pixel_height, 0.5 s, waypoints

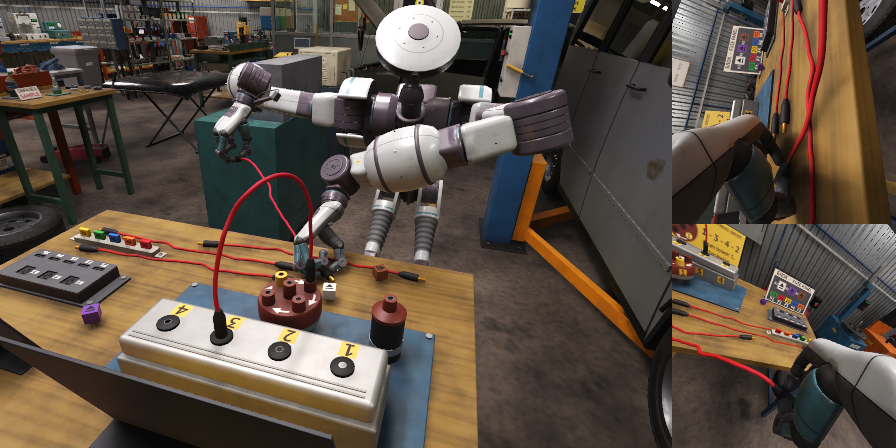R -296 392 1138, 3 100 -2, -66 1 -75, 3, tips 25 41 134, 27 72 135, 9 56 79. L -9 530 743, 34 76 -55, 85 0 53, 9, tips 24 -37 133, 26 -78 135, 9 -54 93. Base. Camera 536, 1 47 88, 100 -2 0

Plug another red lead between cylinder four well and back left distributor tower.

R235160143500500500497t501508497i502491495m500500500 L326276003501499501499t500503500i501508501m500500499 B500500500
